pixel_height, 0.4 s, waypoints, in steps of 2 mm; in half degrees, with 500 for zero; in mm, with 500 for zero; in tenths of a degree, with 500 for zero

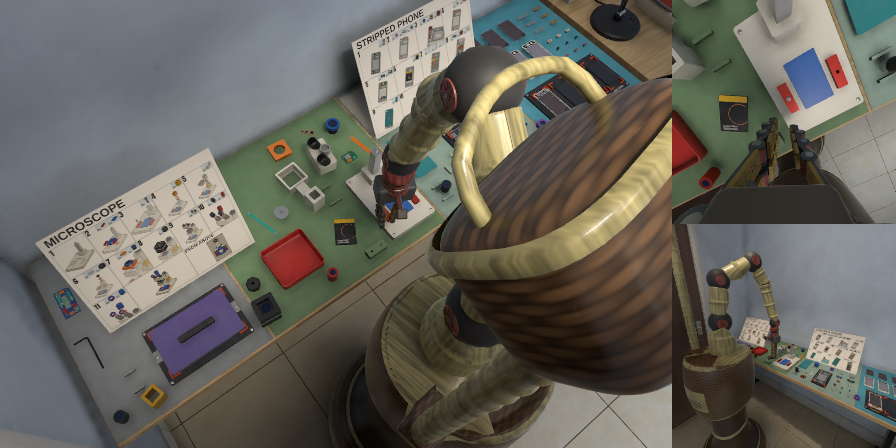R 168 1208 645, 0 100 0, 99 0 17, 18. Base. Camera 2092, 3 89 46, 100 -3 0

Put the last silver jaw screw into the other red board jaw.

R385221442500428500500 B500500500
